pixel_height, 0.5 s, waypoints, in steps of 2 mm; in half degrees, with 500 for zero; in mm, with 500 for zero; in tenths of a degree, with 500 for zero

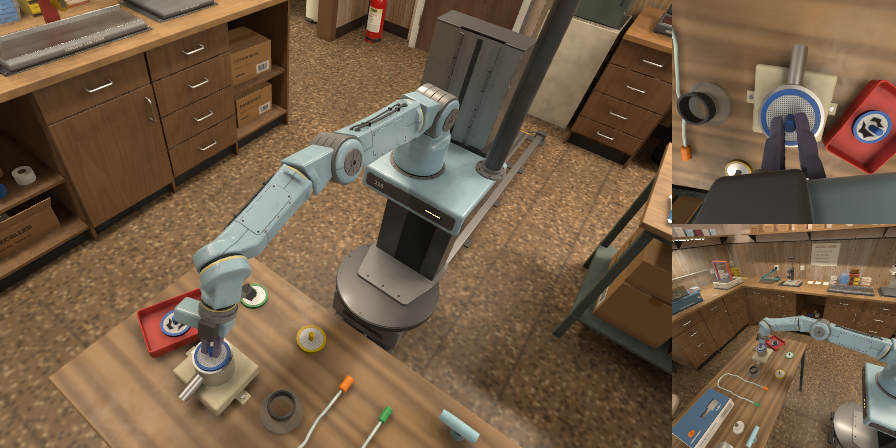R -163 788 397, -11 94 -33, -95 -1 30, 12. Base. Camera 1706, 7 72 69, 100 -9 0

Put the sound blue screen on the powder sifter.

R214350455500500500514 B500500500
